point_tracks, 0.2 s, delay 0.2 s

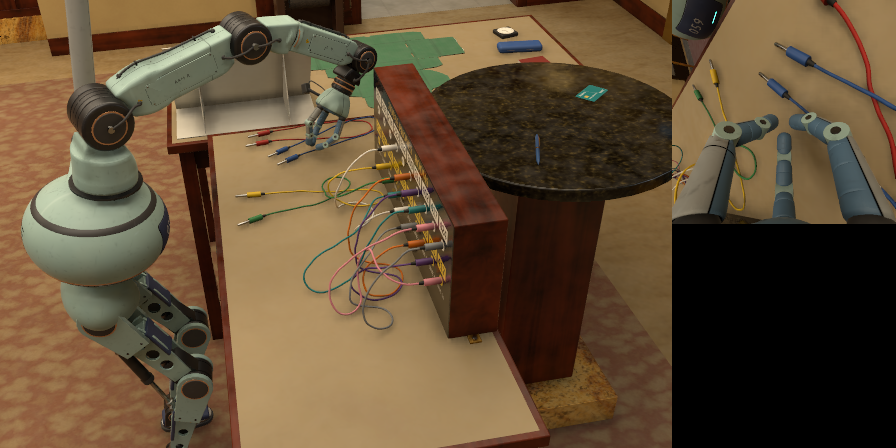R -57 -217 2094, -46 87 15, 64 21 74, 16, tips 0 -16 147, 14 8 147, -14 8 147. Base. Camera 1085, -4 -81 -58
0: (334.3, 100.6, 2.076)
1: (308.8, 139.2, 2.081)
2: (317.7, 143.1, 2.107)
3: (0.000, -0.016, 0.147)
4: (0.014, 0.008, 0.147)
5: (-0.014, 0.008, 0.147)
base: (0.000, 0.000, 0.000)

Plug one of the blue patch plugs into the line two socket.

0: (328.5, 101.5, 2.074)
1: (303.0, 140.2, 2.080)
2: (311.9, 144.1, 2.106)
5: (-0.013, 0.008, 0.147)
